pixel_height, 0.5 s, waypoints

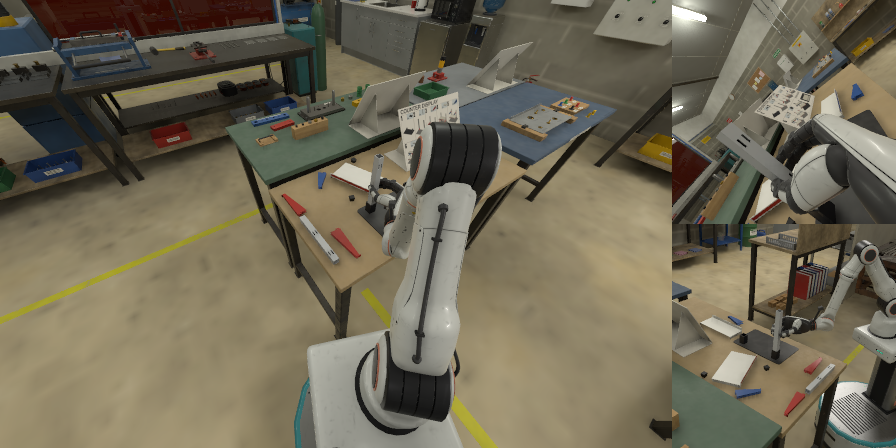R 158 602 712, -55 14 83, 83 1 55, 19, tips 21 47 176, 33 87 177, 9 87 177, -14 61 79, -31 60 72. Base. Head -11 49. Camera 756, 0 76 65, 100 0 0

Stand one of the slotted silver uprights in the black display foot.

R375188142500500500486t504532488i498484495m499485494r500500500l501500500 B500500500
